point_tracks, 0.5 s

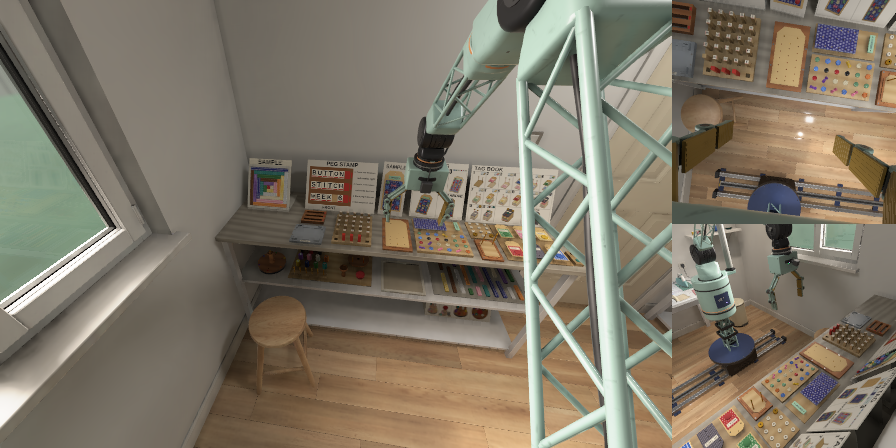R 288 -8 960, 1 75 67, 99 8 -11, 176. Base. Camera 821, 0 -81 -59
0: (418.9, 194.3, 0.880)
1: (385.7, 218.7, 0.971)
2: (439.5, 222.9, 0.950)
base: (0.000, 0.000, 0.000)

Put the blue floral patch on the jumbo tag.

0: (426.9, 187.6, 0.935)
1: (394.7, 209.5, 1.034)
2: (445.5, 213.5, 1.011)
